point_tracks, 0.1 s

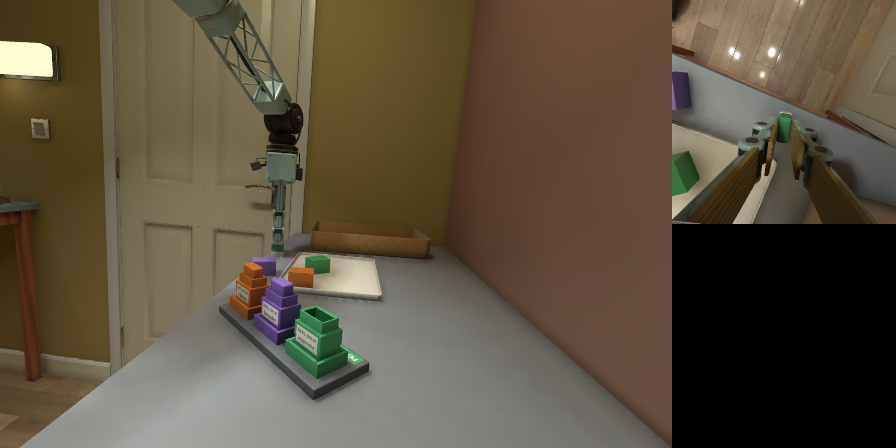R -173 36 939, -8 99 15, -17 -16 97, 17. Base. Camera 252, 8 -99 -15
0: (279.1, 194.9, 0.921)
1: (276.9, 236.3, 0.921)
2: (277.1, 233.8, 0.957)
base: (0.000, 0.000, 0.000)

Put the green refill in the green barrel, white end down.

0: (279.1, 193.2, 0.920)
1: (277.0, 234.4, 0.924)
2: (277.1, 232.5, 0.952)
